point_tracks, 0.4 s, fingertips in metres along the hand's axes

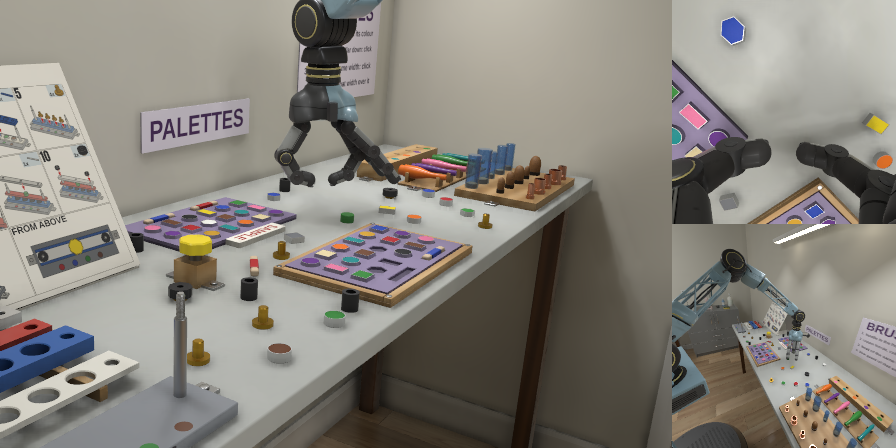R -25 -72 1357, -2 96 29, 96 -7 28, 23, tips 0 -25 158, 30 125 157, 0 22 160, -30 124 157. Camera 375, 6 -96 -29
0: (321.8, 114.8, 1.322)
1: (308.8, 183.1, 1.351)
2: (332.5, 181.8, 1.363)
3 thumb: (0.000, -0.025, 0.158)
4 index: (0.030, 0.125, 0.157)
5 middle: (0.000, 0.022, 0.160)
6 ring: (-0.030, 0.124, 0.157)

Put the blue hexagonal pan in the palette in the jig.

0: (282.9, 113.1, 1.393)
1: (271.8, 177.9, 1.424)
2: (295.2, 177.1, 1.432)
3 thumb: (0.000, -0.024, 0.158)
